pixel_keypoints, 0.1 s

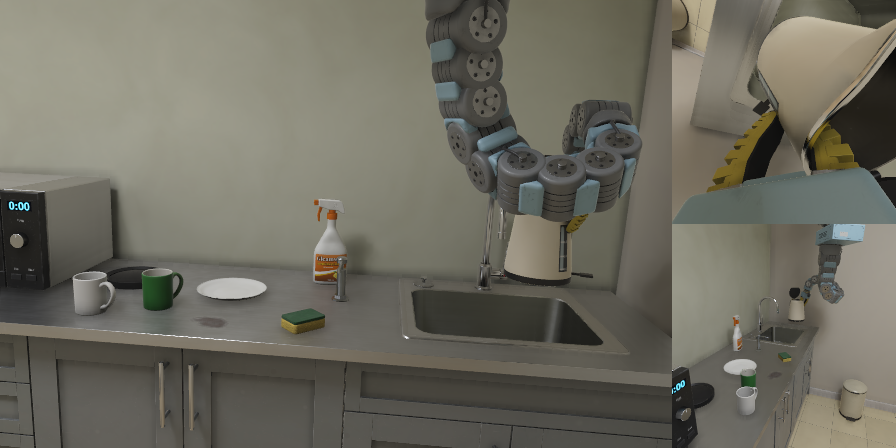R 562 11 1326, 0 90 43, -62 -33 71, 1. Base. Camera 1462, 4 -98 -19

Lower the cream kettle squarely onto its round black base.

R738435498731505502726501498 B500500500
